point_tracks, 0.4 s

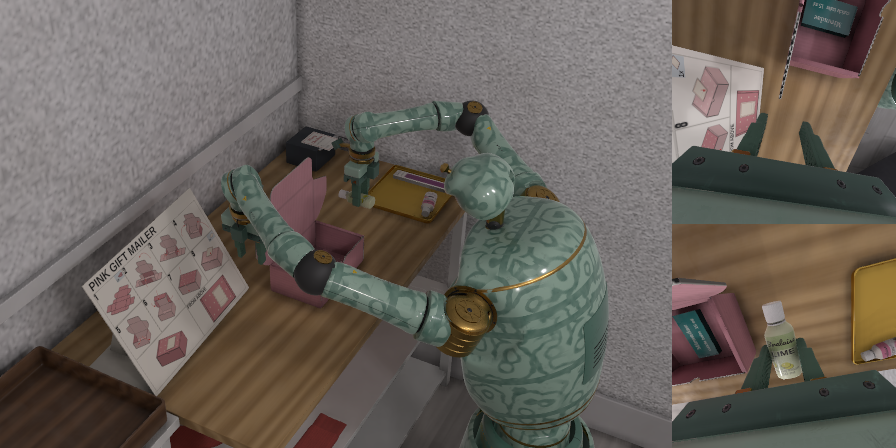R 65 -70 2457, -1 83 56, 48 -48 73, 34. L -198 72 2161, 5 76 65, 88 28 -39, 45. Base. Camera 2276, 1 -82 -57
0: (360.7, 157.7, 2.390)
1: (354.6, 201.6, 2.437)
2: (364.1, 192.1, 2.477)
10: (245.1, 214.7, 2.083)
11: (262.5, 258.0, 2.148)
12: (239.0, 249.7, 2.174)
base: (0.000, 0.000, 0.000)

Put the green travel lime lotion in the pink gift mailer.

0: (337.2, 180.5, 2.299)
1: (331.0, 225.5, 2.345)
2: (340.4, 216.3, 2.383)
10: (245.1, 214.8, 2.083)
11: (262.5, 258.0, 2.148)
12: (239.1, 249.7, 2.174)
